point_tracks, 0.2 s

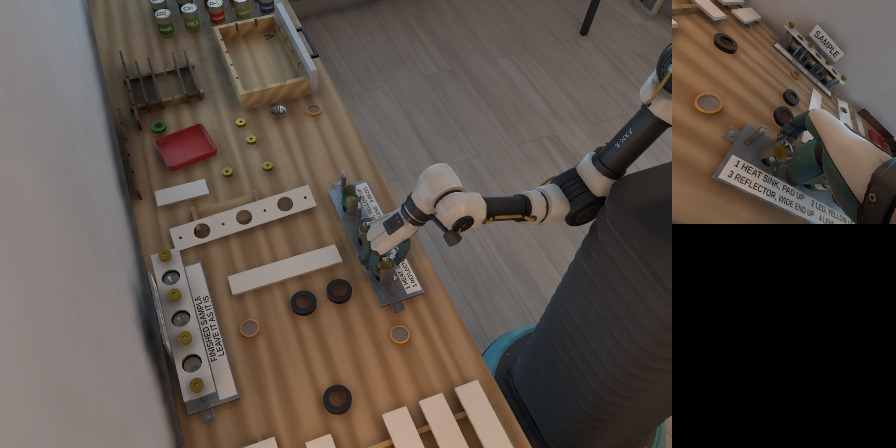R 105 85 1317, -1 60 80, -94 27 -21, 31, tips 16 24 124, 24 70 125, 6 70 125, -10 43 56, -22 41 51. Base. Camera 1158, 0 -60 -80
0: (389.0, 229.6, 1.221)
1: (395.8, 259.8, 1.323)
2: (373.4, 266.7, 1.312)
3: (0.016, 0.024, 0.124)
4: (0.024, 0.070, 0.125)
5: (0.006, 0.070, 0.125)
6: (-0.010, 0.043, 0.056)
7: (-0.022, 0.041, 0.051)
base: (0.000, 0.000, 0.000)

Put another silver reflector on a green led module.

0: (388.9, 229.6, 1.222)
1: (392.5, 260.6, 1.322)
2: (376.6, 265.5, 1.314)
3: (0.017, 0.037, 0.121)
4: (0.023, 0.062, 0.123)
5: (0.006, 0.064, 0.123)
